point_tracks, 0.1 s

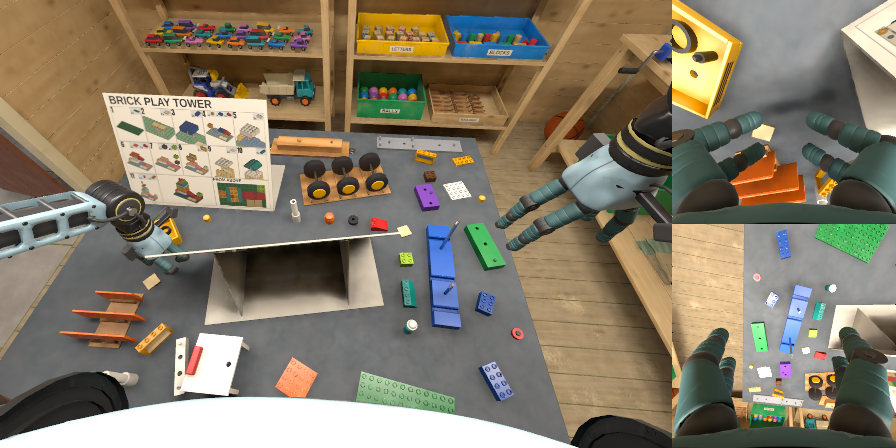R 311 6 398, 0 56 83, -99 9 -6, 112, tips 19 -66 131, 19 66 131, -19 66 131, -19 -66 131. L -411 96 677, -6 61 79, 91 36 -21, 37, tips 19 27 111, 19 -27 112, -19 -27 112, -19 26 111. Base. Head 4 56. Camera 1467, 0 -56 -83
0: (626.6, 165.9, 0.298)
1: (597.1, 223.1, 0.402)
2: (509.3, 231.3, 0.394)
3: (0.019, -0.066, 0.131)
4: (0.019, 0.066, 0.131)
5: (-0.019, 0.066, 0.131)
6: (-0.019, -0.066, 0.131)
10: (141.6, 234.0, 0.582)
11: (174.9, 267.4, 0.671)
12: (156.3, 258.2, 0.683)
13: (0.019, 0.027, 0.111)
14: (0.019, -0.027, 0.112)
15: (-0.019, -0.027, 0.112)
16: (-0.019, 0.026, 0.111)
base: (0.000, 0.000, 0.000)
head: (0.072, 0.978)

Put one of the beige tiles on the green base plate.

0: (626.4, 165.8, 0.299)
1: (596.9, 222.9, 0.402)
2: (509.3, 231.1, 0.395)
10: (134.3, 233.4, 0.579)
11: (173.7, 262.6, 0.674)
12: (149.1, 264.1, 0.670)
13: (0.019, 0.026, 0.111)
16: (-0.019, 0.027, 0.112)
